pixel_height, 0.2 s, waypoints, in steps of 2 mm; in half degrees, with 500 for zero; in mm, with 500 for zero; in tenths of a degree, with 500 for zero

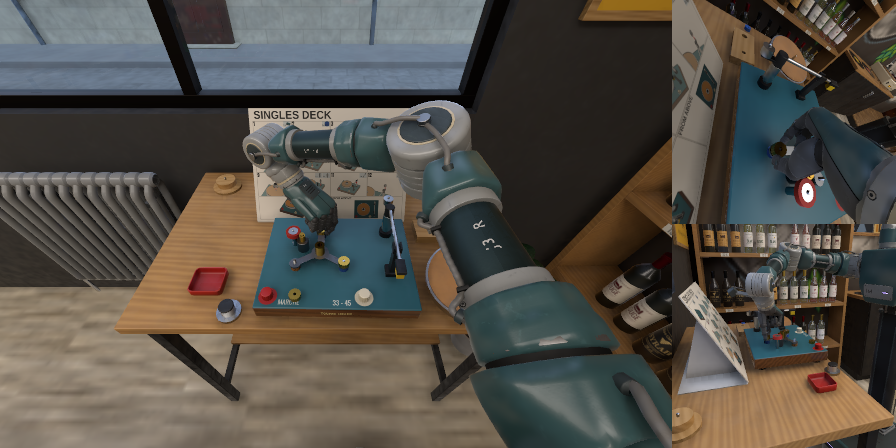R -36 463 440, 0 100 0, 87 0 -49, 9, tips 16 30 124, 15 65 125, 7 44 64, -10 41 58, -22 40 52. Base. Camera 1345, 0 72 70, 100 0 0

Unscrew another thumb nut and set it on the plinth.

R321226442500445500491t499512496i502486496m500500499r499501498l500501499 B500500500
